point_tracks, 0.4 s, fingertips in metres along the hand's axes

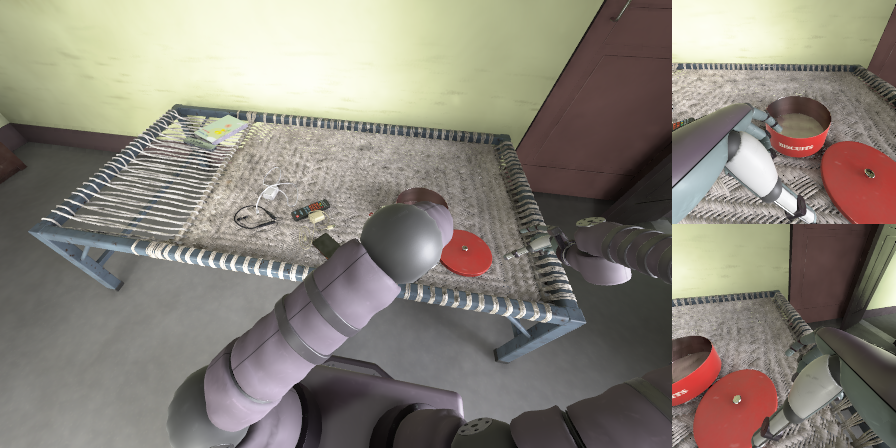R 553 59 829, -40 21 89, 69 -57 44, 81, tips 15 -24 137, 15 109 141, 7 35 80, -9 32 70, -22 32 63. L 283 24 903, 56 42 71, 19 77 -60, 82, tips 15 25 137, 15 -109 140, 6 -35 80, -9 -32 70, -22 -32 62. Camera 1266, 0 -64 -77
0: (560.3, 235.7, 0.722)
1: (508.9, 252.6, 0.806)
2: (521.9, 232.6, 0.851)
3 thumb: (0.015, -0.024, 0.137)
4 index: (0.015, 0.109, 0.141)
5 middle: (0.007, 0.035, 0.080)
6 ring: (-0.009, 0.032, 0.070)
7 little: (-0.022, 0.032, 0.063)
10: (406.6, 214.4, 0.817)
11: (425.9, 242.8, 0.872)
12: (414.3, 218.6, 0.934)
13 thumb: (0.015, 0.025, 0.137)
14 index: (0.015, -0.109, 0.140)
15 middle: (0.006, -0.035, 0.080)
16 ring: (-0.009, -0.032, 0.070)
17 little: (-0.022, -0.032, 0.062)

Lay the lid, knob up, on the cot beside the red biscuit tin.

0: (565.4, 232.9, 0.708)
1: (512.5, 250.4, 0.792)
2: (525.4, 230.1, 0.838)
3 thumb: (0.015, -0.025, 0.138)
6 ring: (-0.009, 0.032, 0.069)
7 little: (-0.022, 0.032, 0.062)
10: (374.7, 201.2, 0.796)
11: (396.5, 231.4, 0.850)
12: (386.8, 207.4, 0.912)
